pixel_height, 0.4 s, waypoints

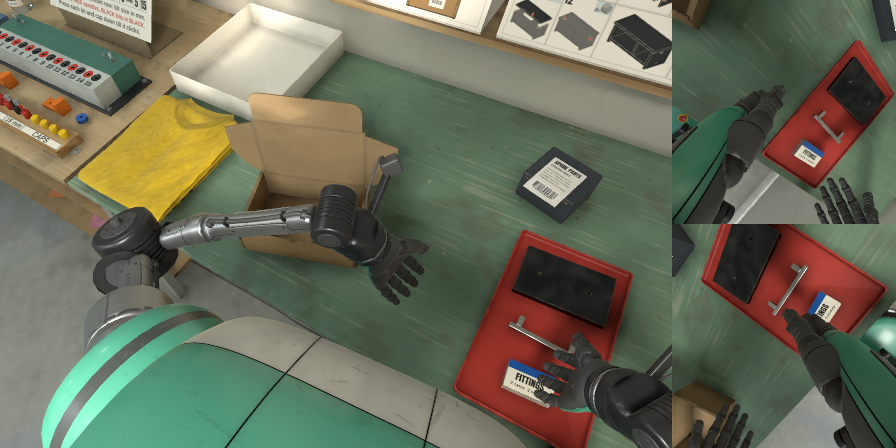R 226 622 223, -63 36 69, 50 87 0, 29, tips 56 104 74, 27 143 97, 4 153 103, -17 145 98, -40 123 85. L 127 620 298, 82 36 -44, 12 -87 -48, 30, tips 56 -104 74, 27 -143 97, 4 -154 102, -18 -145 98, -40 -123 85. Base. Camera 838, -5 83 56, 100 6 0

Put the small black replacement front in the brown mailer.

R586289194500490500501t501500500i500500500m500500500r500500500l500500500 L513255197500490500499t499500500i500500500m500500500r500500500l500500500 B500500500
